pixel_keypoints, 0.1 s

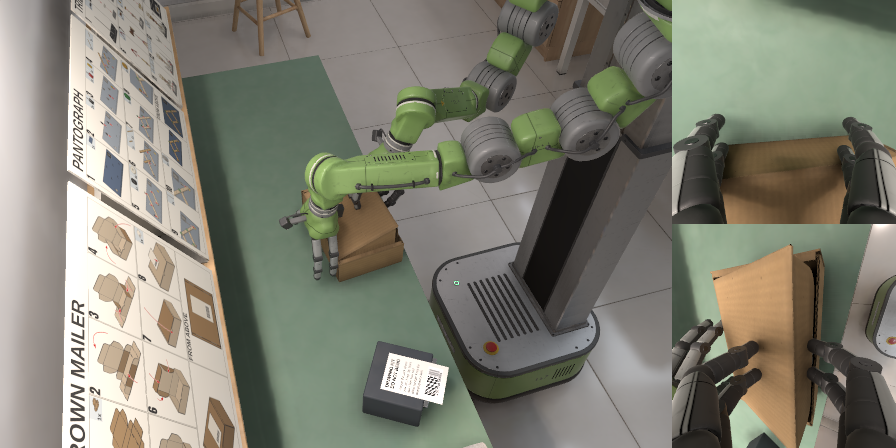R 75 -57 1396, -35 71 61, 87 0 50, 53, tips 18 -35 146, 18 34 146, -18 34 147, -18 -35 147. L -49 46 1370, -15 55 82, -35 -81 47, 126, tips 18 74 147, 18 -74 147, -18 -75 147, -18 74 147. Base. Camera 1919, -1 -65 -76

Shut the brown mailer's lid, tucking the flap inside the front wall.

R546404496519465506544462499t500502500i500497499m500495500r500503500 L484485501467490501488570501t500500500i500500500m500501500r500500500 B500500500
